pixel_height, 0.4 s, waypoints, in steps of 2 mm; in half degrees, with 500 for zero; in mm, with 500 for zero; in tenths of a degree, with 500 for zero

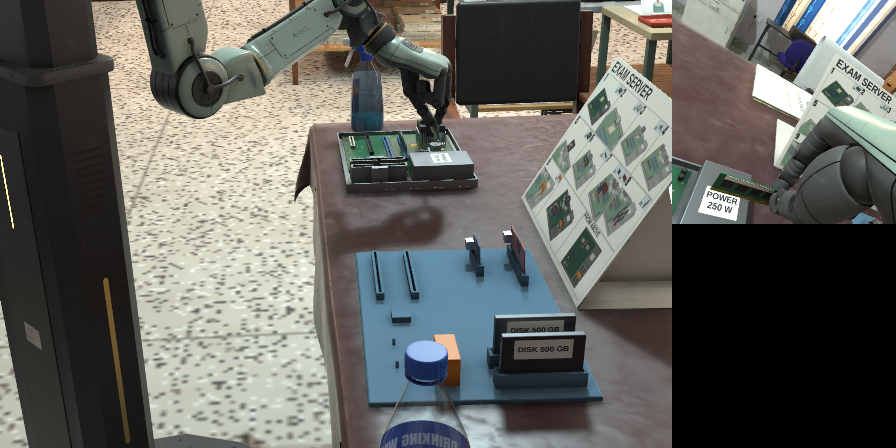R 168 485 1602, 16 99 0, 96 -16 -23, 0, tips 19 50 148, 23 64 149, 8 54 76, -14 52 67. Base. Camera 1398, -1 40 92, 100 2 0

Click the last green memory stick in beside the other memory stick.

R414111447501499500500t509537481i507465479m500499501r500500500 B500500500
